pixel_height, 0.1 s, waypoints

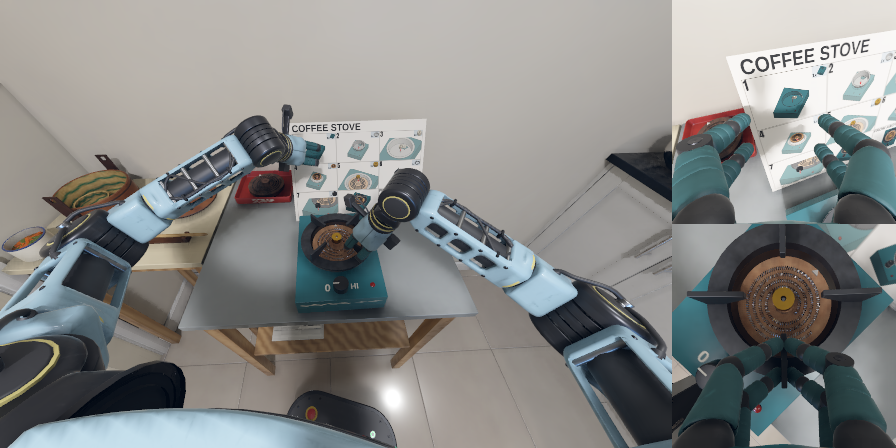R 56 449 324, -25 95 21, 66 1 75, 0, tips 19 -7 131, 19 8 130, -19 8 130, -19 -7 130. L -95 330 553, 19 58 80, 97 1 -23, 69, tips 18 43 131, 19 -43 131, -19 -43 131, -19 43 131. Base. Head 14 48. Camera 558, 0 75 67, 100 0 0

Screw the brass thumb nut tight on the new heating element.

R357249099500500499501t500531478i499458462m500457459r500543458 L300153229t500500500i500500500m500500500r500499499 B500500500 E497497
